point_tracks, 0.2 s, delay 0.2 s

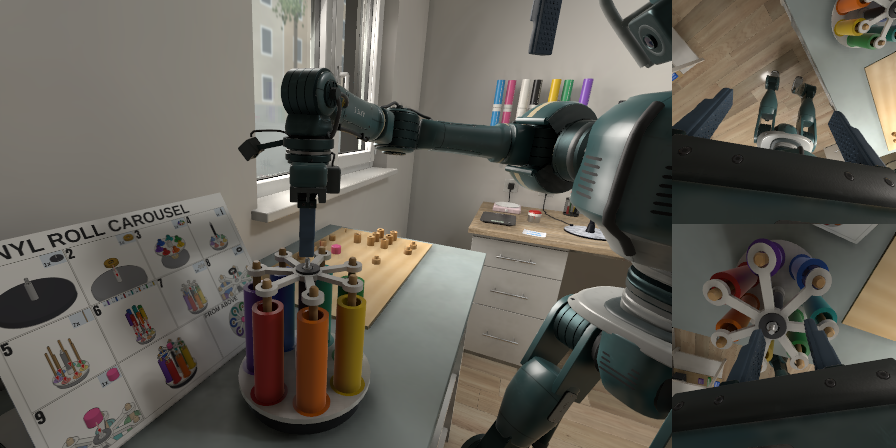R -44 27 527, -4 96 29, -8 -29 95, 46. L 213 -155 278, -4 96 29, -32 -28 90, 110. Base. Camera 426, 4 -96 -29
0: (307.4, 159.9, 0.492)
1: (305.7, 248.9, 0.496)
2: (305.6, 233.9, 0.558)
10: (651.4, -169.1, 0.243)
11: (537.2, 40.8, 0.336)
12: (712.4, 2.7, 0.219)
base: (0.000, 0.000, 0.000)

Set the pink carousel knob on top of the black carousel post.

0: (302.4, 158.7, 0.580)
1: (297.5, 234.8, 0.581)
2: (305.2, 222.5, 0.649)
10: (650.4, -168.6, 0.244)
11: (536.7, 40.9, 0.337)
12: (711.3, 2.7, 0.219)
